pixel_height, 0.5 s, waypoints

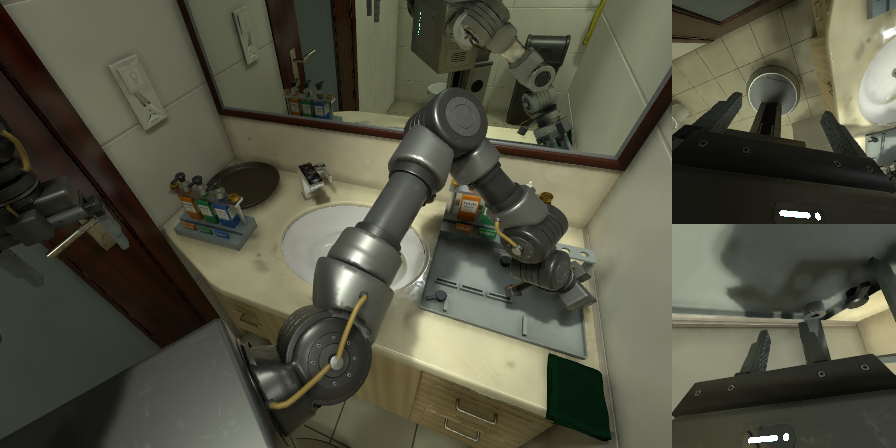R 471 639 380, 69 71 14, -20 0 98, 40. L -425 347 305, 0 100 0, 84 0 55, 110. Base. Camera 690, -6 71 70, 100 9 0

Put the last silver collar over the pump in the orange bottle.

R560282054507465485500 L079257343 B500500500
